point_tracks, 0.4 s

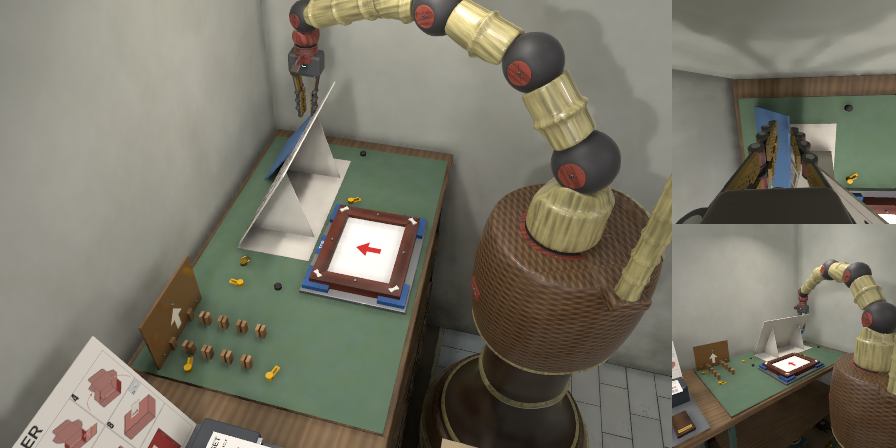R -83 -337 1622, -1 71 70, 96 20 -18, 20. Base. Camera 1035, -3 -72 -69
0: (305.7, 70.4, 1.537)
1: (300.1, 106.5, 1.626)
2: (313.2, 108.7, 1.618)
base: (0.000, 0.000, 0.000)

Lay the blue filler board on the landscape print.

0: (307.7, 76.2, 1.546)
1: (302.0, 111.7, 1.634)
2: (315.0, 113.9, 1.627)
